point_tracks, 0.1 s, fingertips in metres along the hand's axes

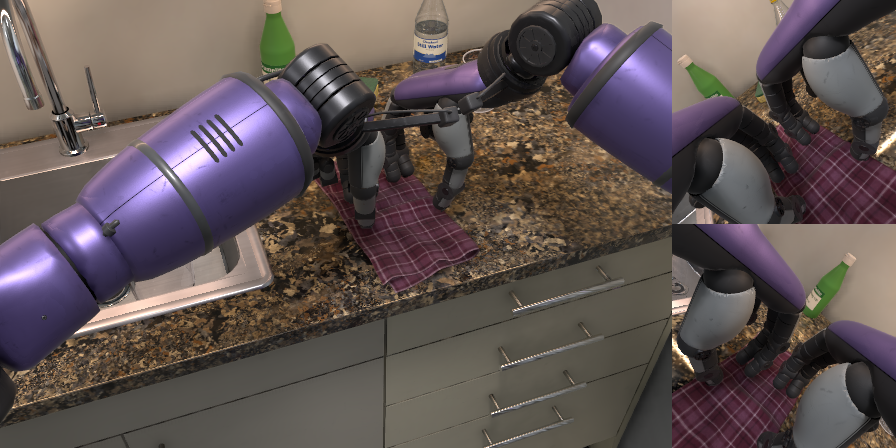R 134 -69 1066, -5 77 63, -60 -53 60, 70, tips 26 34 218, 41 130 219, 11 130 219, -17 70 115, -37 69 104. L 41 -35 1039, 14 71 69, 10 69 -72, 35, tips 27 -52 217, 41 -112 219, 11 -114 219, -17 -71 115, -37 -68 104. Camera 713, -4 -74 -67
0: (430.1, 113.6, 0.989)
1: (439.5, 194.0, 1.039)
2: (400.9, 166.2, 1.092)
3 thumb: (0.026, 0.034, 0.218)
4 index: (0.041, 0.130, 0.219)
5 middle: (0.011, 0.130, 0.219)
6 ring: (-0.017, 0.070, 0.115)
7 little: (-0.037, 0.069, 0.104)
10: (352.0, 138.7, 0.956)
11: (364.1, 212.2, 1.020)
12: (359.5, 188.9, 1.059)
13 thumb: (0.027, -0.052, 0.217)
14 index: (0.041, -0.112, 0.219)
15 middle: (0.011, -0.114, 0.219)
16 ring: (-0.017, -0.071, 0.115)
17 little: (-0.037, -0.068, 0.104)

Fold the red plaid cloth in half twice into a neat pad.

0: (430.4, 113.9, 0.989)
1: (439.8, 194.3, 1.039)
2: (401.3, 166.7, 1.092)
10: (351.9, 139.0, 0.956)
11: (364.0, 212.2, 1.020)
12: (359.6, 189.4, 1.059)
13 thumb: (0.027, -0.053, 0.217)
14 index: (0.042, -0.113, 0.219)
15 middle: (0.011, -0.112, 0.219)
16 ring: (-0.018, -0.070, 0.116)
17 little: (-0.036, -0.068, 0.105)
